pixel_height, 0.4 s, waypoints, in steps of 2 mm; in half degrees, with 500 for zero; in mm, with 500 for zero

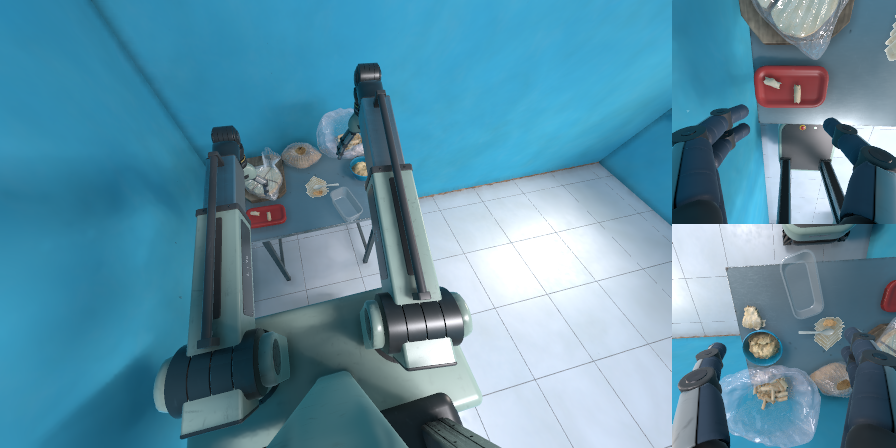R 83 558 635, 0 100 0, -97 0 -23, 126, tips 0 -75 146, 12 74 147, -12 74 147. L -313 658 516, -4 100 -1, 98 4 19, 83, tips 0 53 145, 12 -47 147, -12 -47 147. Camera 1562, 0 86 51, 100 0 0

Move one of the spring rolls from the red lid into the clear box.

R358149502 L263206413500503501470t500487500i500520500m500520500
